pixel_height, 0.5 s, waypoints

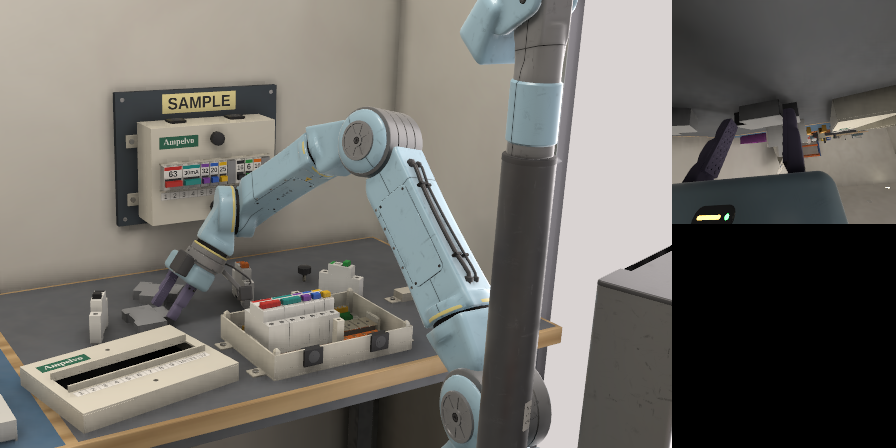R -246 596 1473, -49 82 -30, 53 0 -85, 56. Base. Camera 621, 1 28 96, 100 -4 0

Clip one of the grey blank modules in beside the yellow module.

R172315016500500500482 B500500500
